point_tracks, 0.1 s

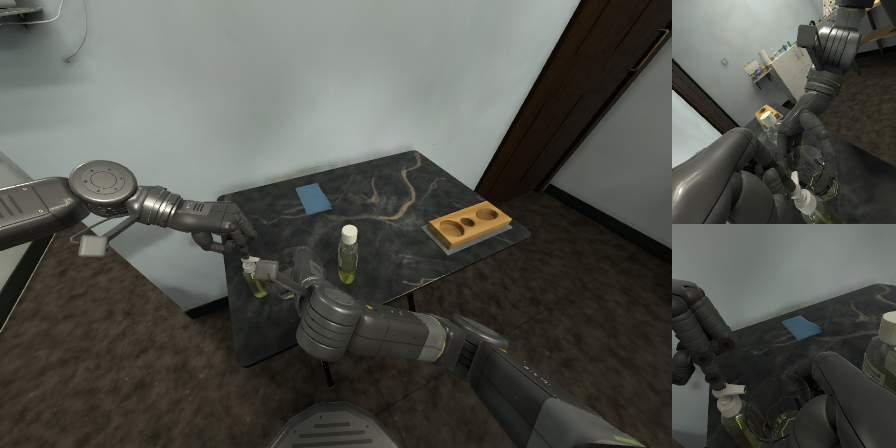R -123 103 484, -69 31 66, 29 -71 64, 71, tips 14 6 125, 21 97 127, 4 87 125, -13 89 121, -28 90 109. L -182 59 445, 30 68 67, -94 31 11, 0, tips 21 -44 80, 18 -46 124, 6 -44 74, -10 -40 66, -22 -39 60. Base. Head -3 37. Camera 512, 1 -69 -72
0: (313.0, 259.8, 0.405)
1: (268.0, 289.7, 0.455)
2: (287.3, 253.9, 0.513)
3: (0.014, 0.006, 0.125)
4: (0.021, 0.097, 0.127)
5: (0.004, 0.087, 0.125)
6: (-0.013, 0.089, 0.121)
7: (-0.028, 0.090, 0.109)
10: (201.0, 209.3, 0.365)
11: (239.0, 254.1, 0.446)
12: (248.1, 251.2, 0.444)
13: (0.021, -0.044, 0.080)
14: (0.018, -0.046, 0.124)
15: (0.006, -0.044, 0.074)
16: (-0.010, -0.040, 0.066)
17: (-0.022, -0.039, 0.060)
base: (0.000, 0.000, 0.000)
head: (-0.047, 0.637)

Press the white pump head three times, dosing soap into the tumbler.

0: (312.9, 259.3, 0.405)
1: (269.7, 286.2, 0.459)
2: (285.8, 256.3, 0.508)
3: (0.016, 0.024, 0.124)
4: (0.021, 0.091, 0.128)
5: (0.003, 0.077, 0.124)
10: (203.6, 213.4, 0.371)
11: (239.7, 257.5, 0.452)
12: (248.7, 254.6, 0.450)
13: (0.022, -0.044, 0.081)
14: (0.018, -0.042, 0.122)
15: (0.006, -0.043, 0.075)
